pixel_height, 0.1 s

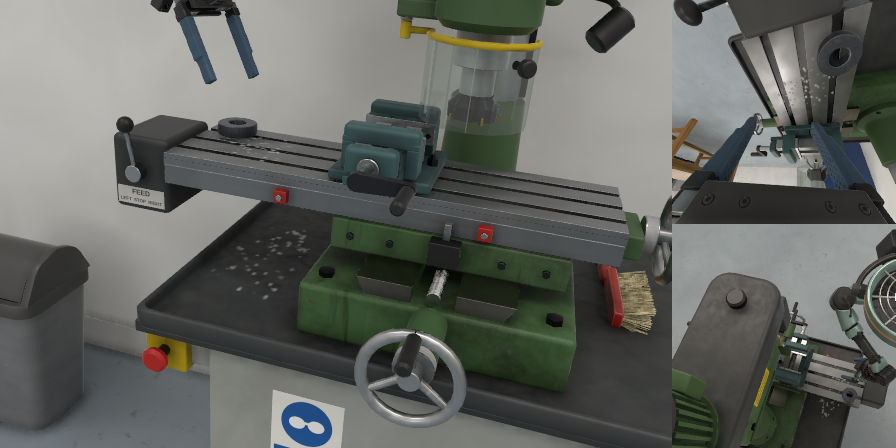R -146 205 1012, 41 84 -34, 60 3 80, 80. Camera 539, 3 40 91, 100 -7 0

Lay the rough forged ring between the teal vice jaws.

R230076318498503495500
